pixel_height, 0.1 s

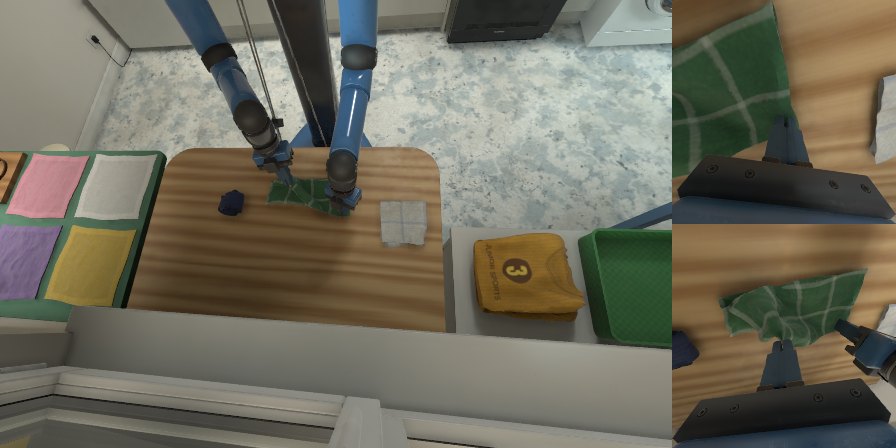R -236 771 404, 14 96 -25, 99 -13 4, 2. L -80 874 341, -7 99 -12, 87 0 -49, 4. Base. Camera 1028, -11 94 32, 99 12 0

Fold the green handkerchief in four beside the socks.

R289174257495504502499 L343209152500500500504 B500500500
